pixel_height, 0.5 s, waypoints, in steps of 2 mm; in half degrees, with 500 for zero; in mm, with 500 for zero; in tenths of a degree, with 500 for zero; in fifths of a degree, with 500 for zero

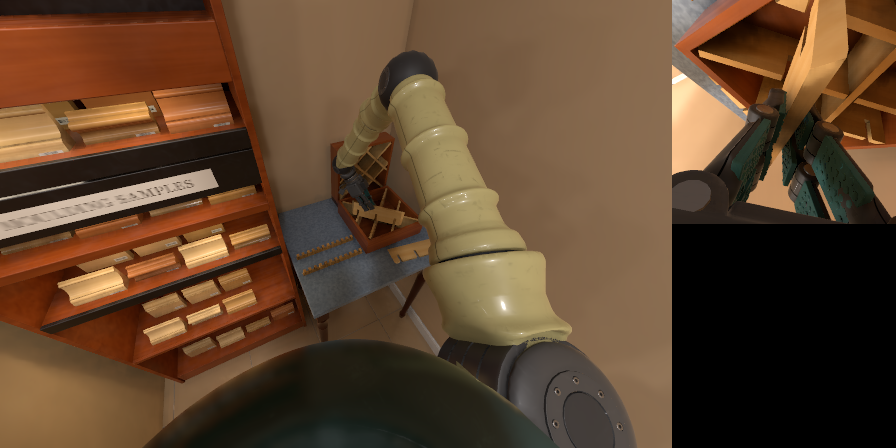R 150 690 772, 53 82 -19, 34 0 94, 10. Base. Head -25 46. Camera 1688, 0 72 69, 100 0 0

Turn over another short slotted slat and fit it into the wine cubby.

R367209486501501499490 B500500500
